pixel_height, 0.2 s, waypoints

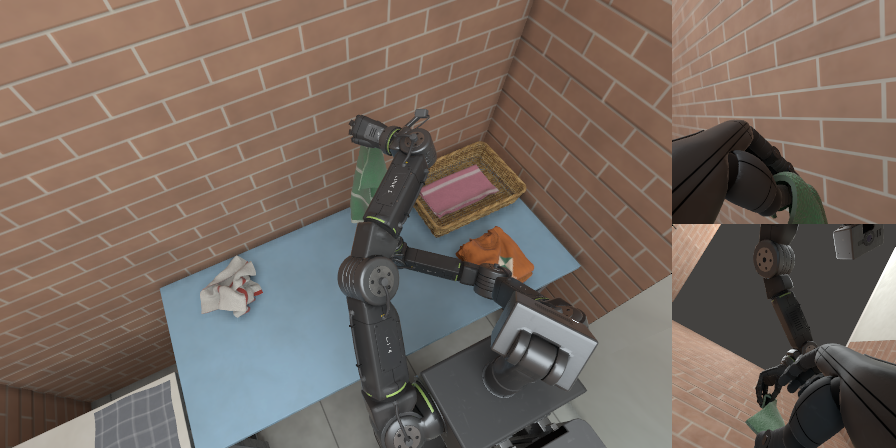R 44 951 603, -55 -63 55, 32 -77 -56, 50, tips 12 8 105, 17 70 106, 3 71 105, -11 71 102, -23 73 92. L 11 686 709, -21 65 73, 89 44 -13, 0, tips 11 -29 105, 18 -39 104, 6 -42 107, -10 -38 102, -24 -40 92. Base. Camera 1328, -6 85 52, 100 7 0

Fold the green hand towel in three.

R374217376500500500501t500500500i500500500m500500500r500500500l500500500 L360123642t505472488i498513493m498512494r500500500l500499500 B500500500
